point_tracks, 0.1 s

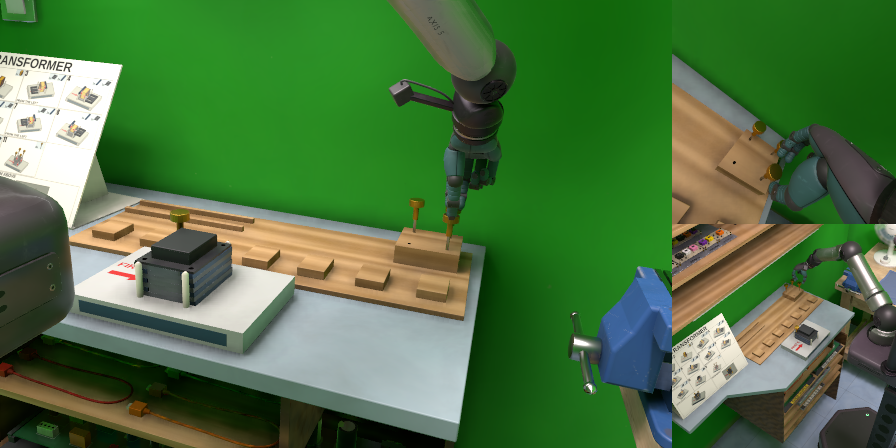R 180 -29 839, -7 94 35, 28 -32 91, 36, tips 15 21 125, 23 72 125, 6 72 125, -10 40 66, -21 39 60. Base. Camera 361, 6 -94 -34
0: (464.7, 125.8, 0.797)
1: (451.5, 209.5, 0.813)
2: (454.4, 199.0, 0.864)
3: (0.015, 0.021, 0.125)
4: (0.023, 0.072, 0.125)
5: (0.006, 0.072, 0.125)
6: (-0.010, 0.040, 0.066)
7: (-0.021, 0.039, 0.060)
base: (0.000, 0.000, 0.000)

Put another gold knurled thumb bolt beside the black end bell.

0: (462.2, 135.9, 0.803)
1: (449.3, 218.9, 0.819)
2: (452.4, 207.9, 0.870)
5: (0.007, 0.072, 0.125)
6: (-0.010, 0.041, 0.066)
